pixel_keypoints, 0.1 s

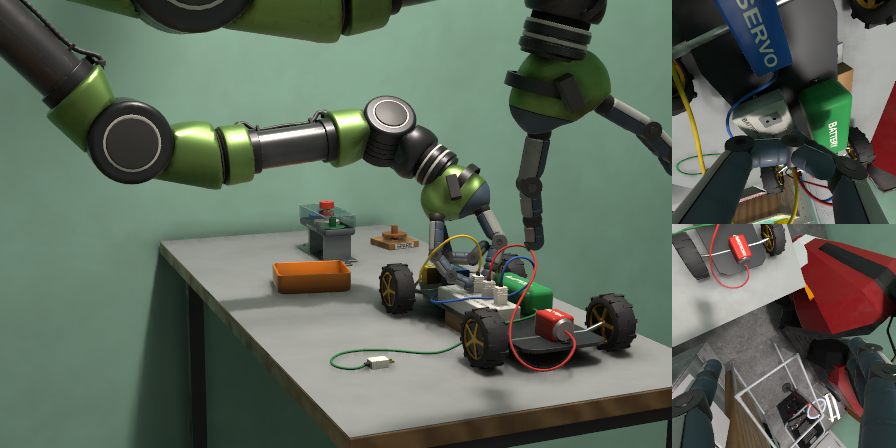R 250 -23 875, 45 85 28, 89 -45 -5, 126, tips 0 -75 146, 12 74 147, -12 74 147. L 179 71 1213, 19 95 -24, 97 -22 -9, 0, tips 0 12 147, 12 22 97, -12 -11 145. Camera 359, 0 -98 -19

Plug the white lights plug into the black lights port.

R718292500 L601461495641584499627592500t500496499i500499500m500514494
